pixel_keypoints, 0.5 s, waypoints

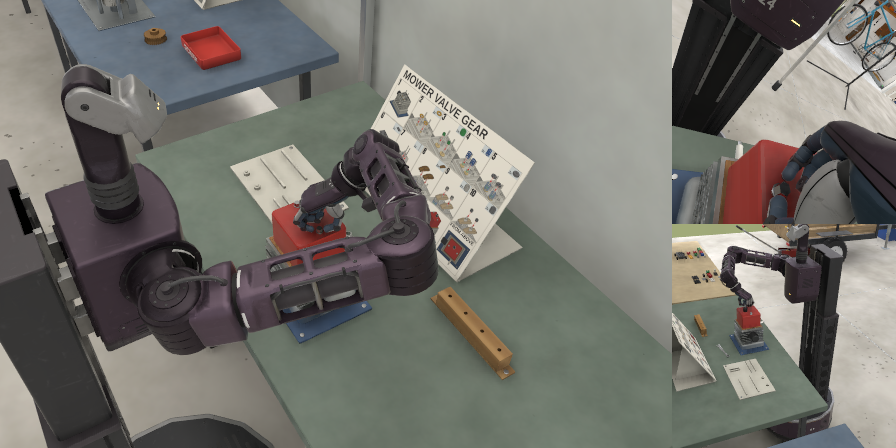R -31 14 1224, 0 71 70, -100 -2 1, 8, tips 14 25 90, 15 54 92, 5 37 62, -8 34 55, -18 33 50. Base. Camera 1080, 1 -71 -70

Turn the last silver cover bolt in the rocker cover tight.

R481435501488509501477509500t501504500i501495500m500500499r500500500l500500500 B500500500
